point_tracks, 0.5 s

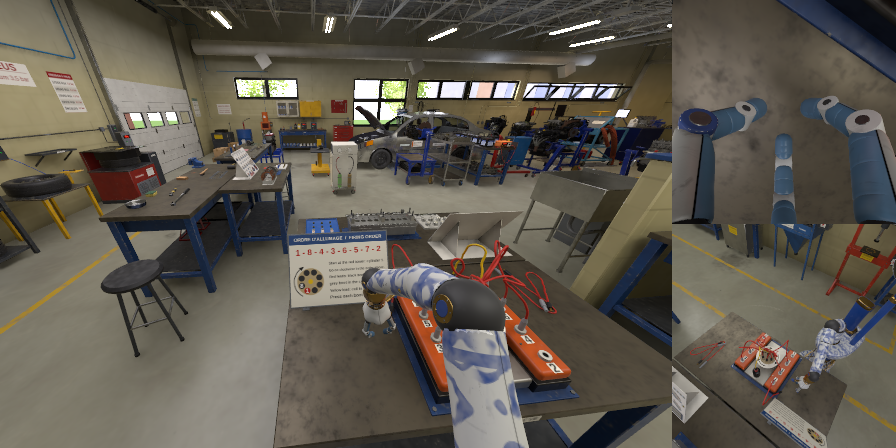R 148 370 796, 14 81 56, 11 55 -83, 37, tips 0 -26 146, 22 13 147, -23 13 147. Base. Camera 753, 0 -89 -46
0: (375.2, 306.8, 0.729)
1: (374.7, 319.9, 0.820)
2: (378.9, 334.8, 0.773)
3: (0.000, -0.026, 0.146)
4: (0.022, 0.013, 0.147)
5: (-0.023, 0.013, 0.147)
base: (0.000, 0.000, 0.000)

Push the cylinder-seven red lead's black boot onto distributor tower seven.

0: (373.8, 300.7, 0.750)
1: (376.6, 314.8, 0.838)
2: (372.6, 328.4, 0.796)
